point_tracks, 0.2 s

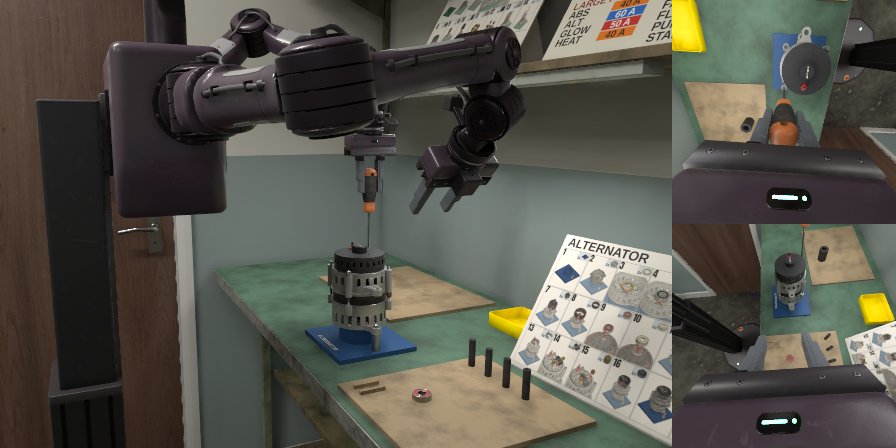R 158 -32 936, -29 59 76, 91 -7 40, 50. L 78 -85 1314, 0 98 17, -93 6 -36, 32. Base. Camera 494, 0 -99 -17
0: (464.0, 154.1, 0.845)
1: (412.5, 204.7, 0.922)
2: (448.2, 202.2, 0.949)
10: (369.1, 133.8, 1.293)
11: (358.3, 186.7, 1.305)
12: (378.6, 185.8, 1.324)
base: (0.000, 0.000, 0.000)

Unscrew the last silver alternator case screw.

0: (463.8, 153.9, 0.845)
1: (412.4, 204.6, 0.922)
2: (448.1, 202.1, 0.950)
10: (369.4, 133.8, 1.294)
11: (360.0, 186.5, 1.307)
12: (377.2, 185.9, 1.321)
